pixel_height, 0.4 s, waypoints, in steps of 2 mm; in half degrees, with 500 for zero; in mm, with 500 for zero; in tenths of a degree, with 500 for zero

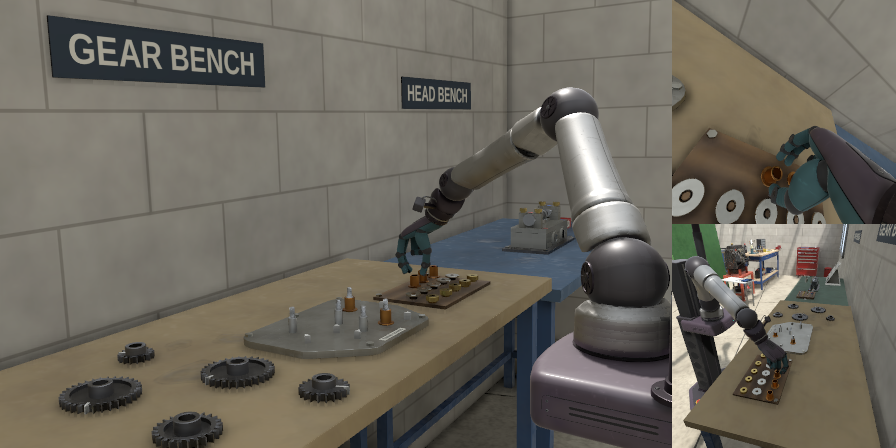R 177 338 1576, 0 100 0, -69 0 72, 33, tips 15 22 124, 24 70 126, 6 71 126, -10 40 66, -21 39 59. Base. Camera 1241, 0 14 99, 100 3 0

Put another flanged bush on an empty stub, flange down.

R414274444500500500487t500506500i500493499m500493499r500500499l500500500
